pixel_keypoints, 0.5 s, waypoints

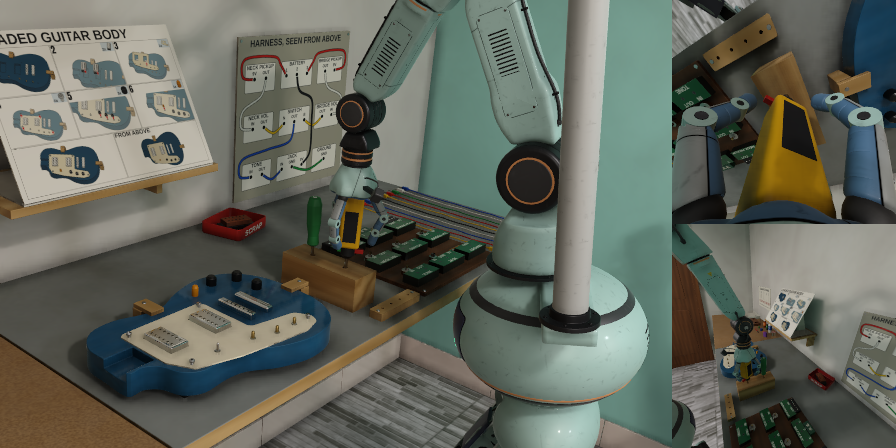R 27 24 1501, -8 93 35, -100 -9 3, 69, tips 0 -43 147, 37 22 147, -37 21 147. Base. Camera 626, 7 -94 -34

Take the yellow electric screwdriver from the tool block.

R518431500528519500497515500t500513500i487492500m510494500 B500500500
